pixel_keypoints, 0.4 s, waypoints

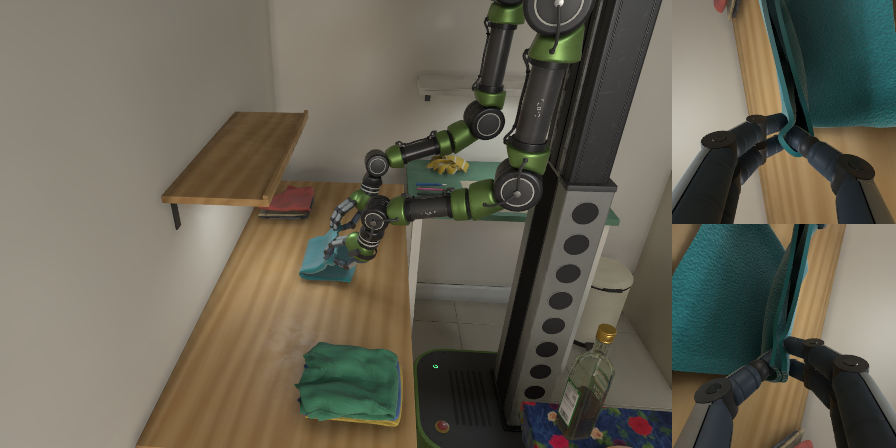R 4 8 1561, -70 71 -7, -50 -56 -66, 0, tips 0 -9 146, 12 8 147, -12 7 147. L -12 93 1417, -68 26 68, 48 86 15, 0, tips 0 9 146, 12 -5 147, -12 -5 148. Base. Camera 891, -1 -86 -51

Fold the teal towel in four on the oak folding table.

R536474507512517509509513509t500528484i500478489m500478489 L534544510507565510504556510t500473485i500520489m500522488 B500501500
